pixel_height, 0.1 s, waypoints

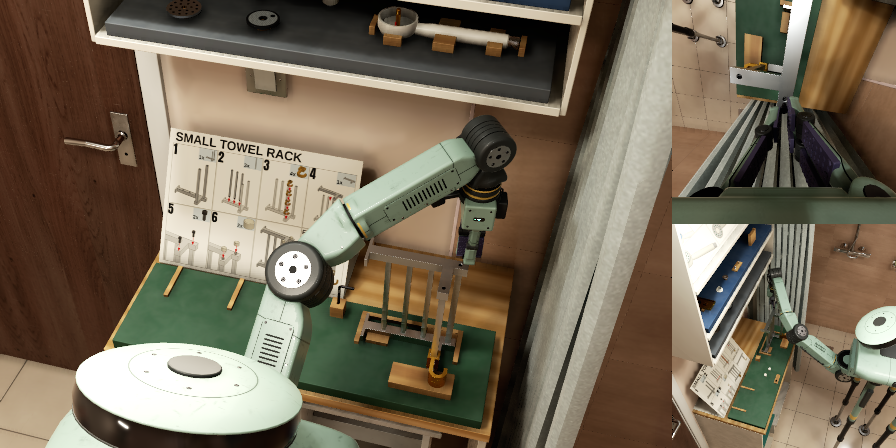R 251 1078 1054, 0 100 0, 9 0 100, 8. Base. Camera 1375, 1 69 72, 100 -1 0

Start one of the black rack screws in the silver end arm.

R468252296500500500492
